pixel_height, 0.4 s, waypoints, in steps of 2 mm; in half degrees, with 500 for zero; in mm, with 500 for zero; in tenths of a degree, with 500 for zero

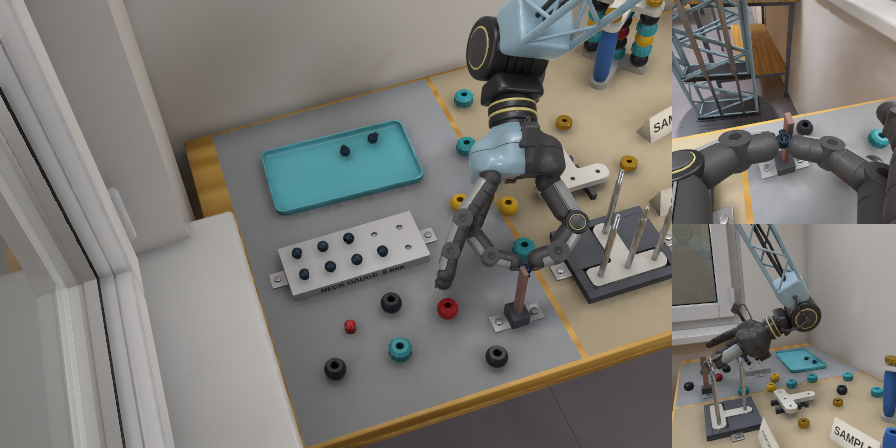R 161 846 591, 0 44 -90, -100 0 0, 7, tips 0 -17 158, 30 95 176, 0 14 160, -30 95 176. Base. Camera 1715, -6 78 62, 100 8 0

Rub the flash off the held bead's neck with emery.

R522275424500500500493t500509495i500500500m500485492r500500500 B500500500
